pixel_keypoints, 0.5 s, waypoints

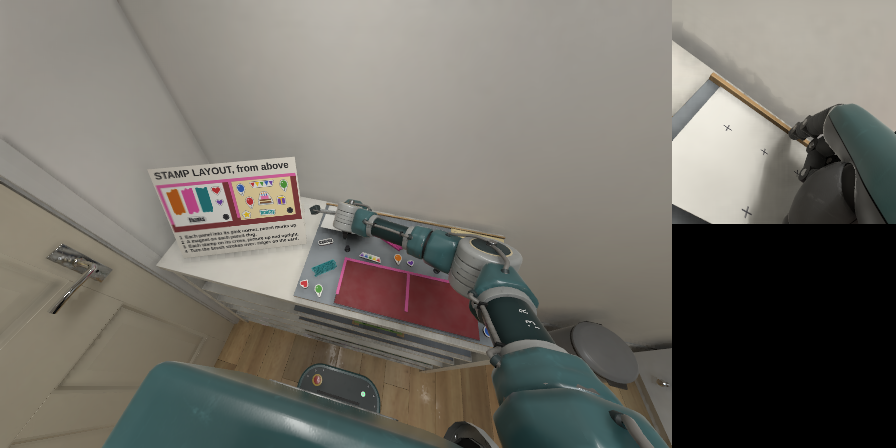R 48 -11 824, 3 50 86, 25 -84 48, 78, tips 15 -18 121, 15 106 124, 6 43 74, -10 40 66, -22 39 60. Base. Head 14 54. Camera 693, 0 -59 -81

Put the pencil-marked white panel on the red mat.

R511470452511501495516469456t500512504i500500501m500500501r500500500l500500500 B500500500
